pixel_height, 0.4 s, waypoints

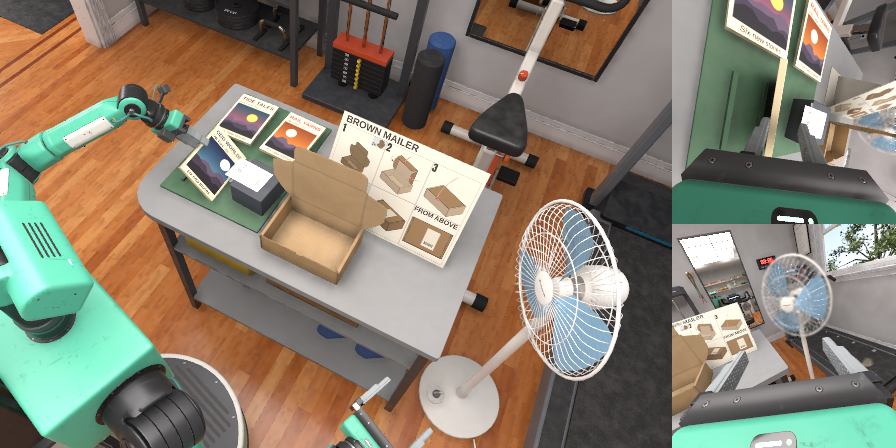R 206 977 226, 76 7 65, 64 9 -76, 110. L -314 1059 965, 69 72 4, 69 -64 -33, 42. Base. Camera 1192, 6 83 55, 100 -7 0

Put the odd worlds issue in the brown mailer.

R404407216500500500500 L208143145515500531489 B500500500
